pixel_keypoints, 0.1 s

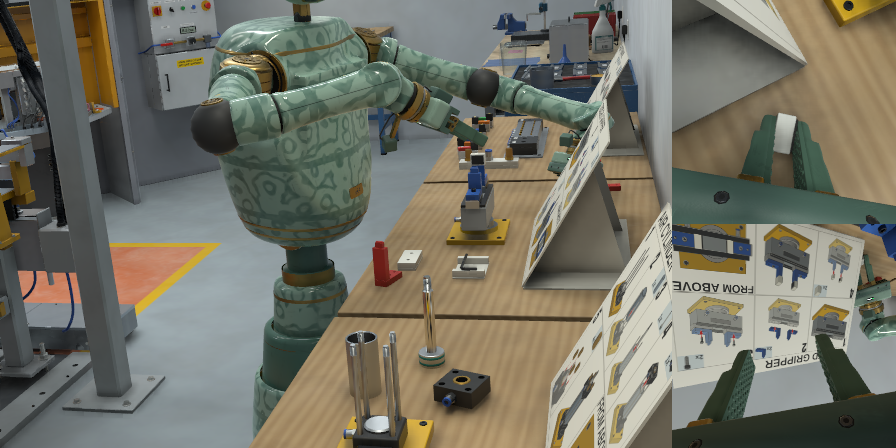R 247 -160 1704, 82 39 41, -34 -24 91, 55. L 500 -37 2080, -36 93 -5, -57 -18 80, 16. Base. Camera 610, -9 -96 -28

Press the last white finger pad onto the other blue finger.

R582325500 L740397500718471497725473503 B500500500
